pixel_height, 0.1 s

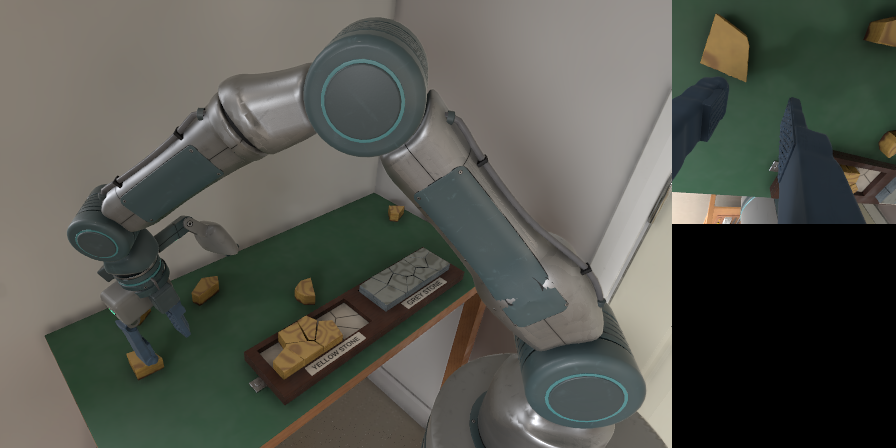R -233 571 522, 16 97 18, 61 -24 75, 50. Base. Camera 643, 3 55 83, 100 -5 0

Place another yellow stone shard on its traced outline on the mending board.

R153337062500490502500 B500500500
